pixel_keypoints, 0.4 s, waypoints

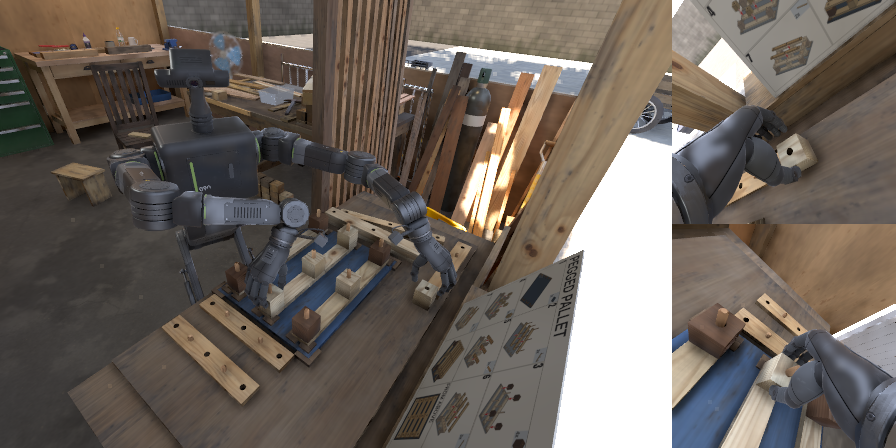R -163 183 825, -6 82 57, -55 45 -70, 45, tips 15 18 124, 20 77 125, 4 77 125, -13 77 121, -27 74 109. L 253 164 883, -5 81 58, -80 -38 46, 60, tips 15 -9 125, 21 -84 125, 4 -85 125, -13 -85 122, -28 -87 110. Base. Camera 726, 5 -81 -58

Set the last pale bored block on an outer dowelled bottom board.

R433552499445592503426617496t500498500i500502500m500502500r500502500l500502500 L600546511575583513605606509t500500500i500500500m500500500r500500500l500500500 B500501500
